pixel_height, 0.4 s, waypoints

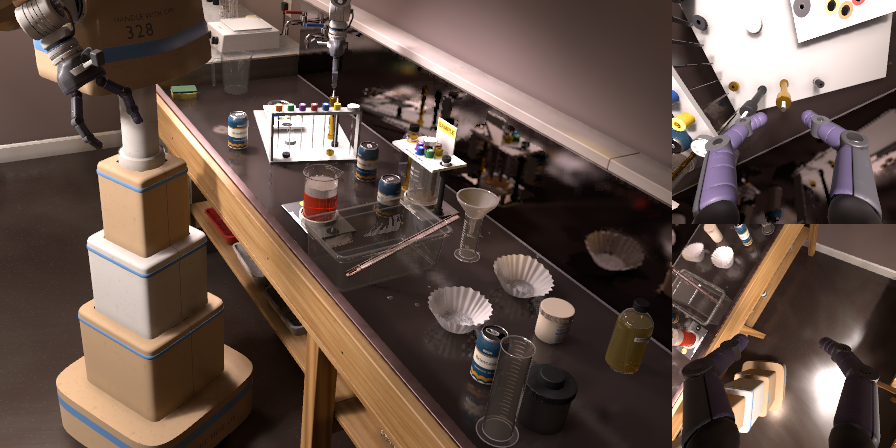R -375 573 1287, 54 82 -17, -53 18 -83, 84, tips 0 -51 146, 0 50 146. L 52 838 2398, 0 100 -1, 2 1 100, 40, tips 0 29 146, 0 -28 147. Base. Camera 1059, 3 50 86, 100 -7 0

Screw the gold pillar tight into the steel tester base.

R116129487500500500501t500500500i500500500 L334083209501500500501i500500500 B500500500
